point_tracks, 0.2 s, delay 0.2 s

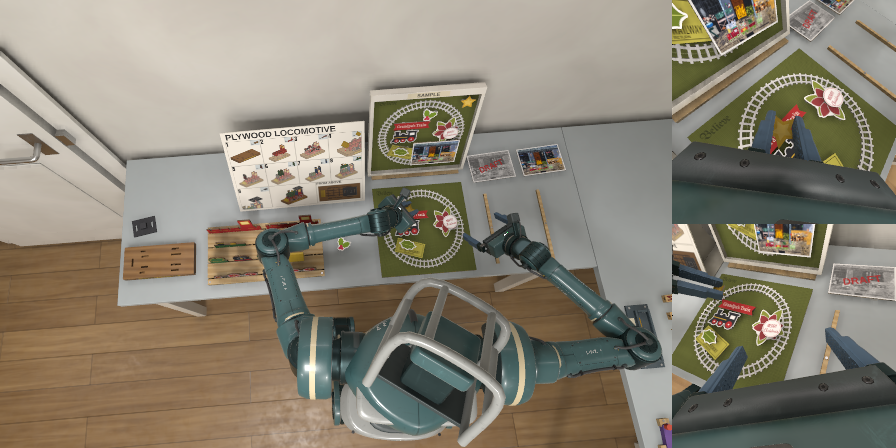R 444 9 1330, -37 -36 86, 84 -53 14, 110. L 237 -49 1393, 57 -20 80, 60 77 -24, 25. Base. Camera 1398, -1 -29 -96
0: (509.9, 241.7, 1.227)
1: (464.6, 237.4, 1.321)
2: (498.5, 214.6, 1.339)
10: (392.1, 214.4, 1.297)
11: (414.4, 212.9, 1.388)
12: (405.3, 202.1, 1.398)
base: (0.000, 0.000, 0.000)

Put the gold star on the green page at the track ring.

0: (510.0, 241.8, 1.227)
1: (464.7, 237.5, 1.321)
2: (498.6, 214.7, 1.339)
10: (392.2, 214.5, 1.297)
11: (413.9, 212.3, 1.388)
12: (406.0, 202.8, 1.397)
base: (0.007, -0.066, 0.071)
